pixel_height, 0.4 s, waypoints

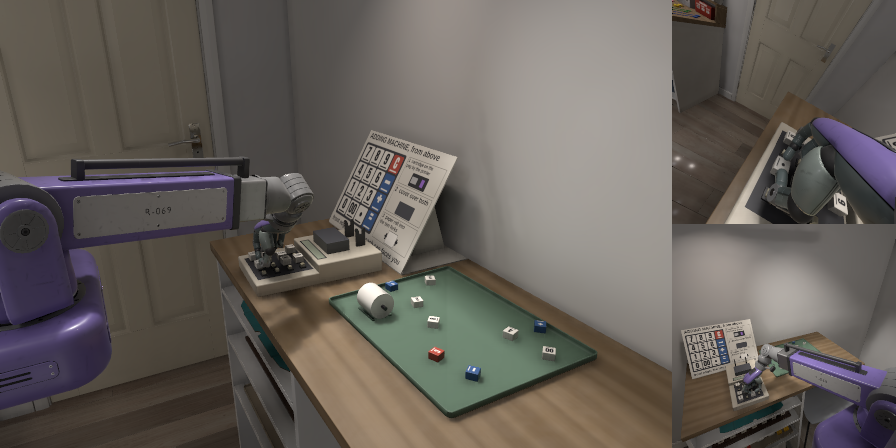R -194 510 1143, -20 98 -7, -38 -1 93, 0, tips 18 32 104, 19 62 105, 7 32 70, -8 29 64, -17 31 57. Base. Camera 558, -1 34 94, 100 4 0

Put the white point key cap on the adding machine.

R260264045t499502498i501494497m500500500r500500499l501500501
